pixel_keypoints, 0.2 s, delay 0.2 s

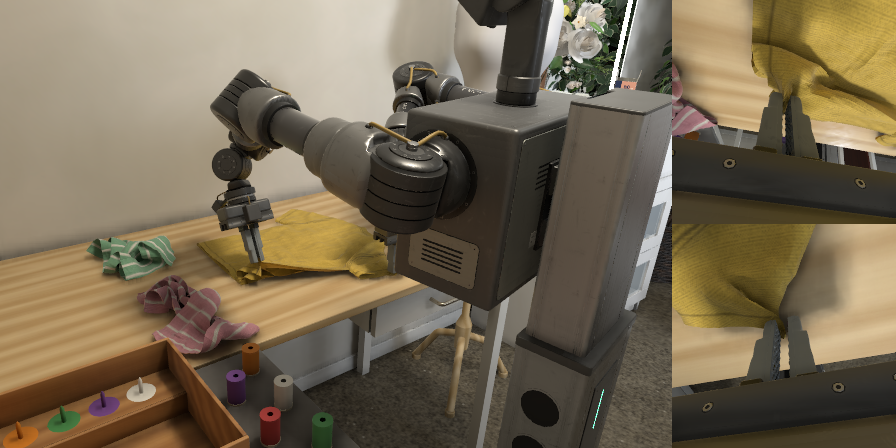R 138 98 1308, -4 92 38, 79 -20 58, 10. L -175 73 1240, 25 97 0, 79 -21 57, 5. Base. Camera 1392, 4 -92 -39

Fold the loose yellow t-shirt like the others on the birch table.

R562490500552565499563558502 L406469500424546499416550502 B500500500
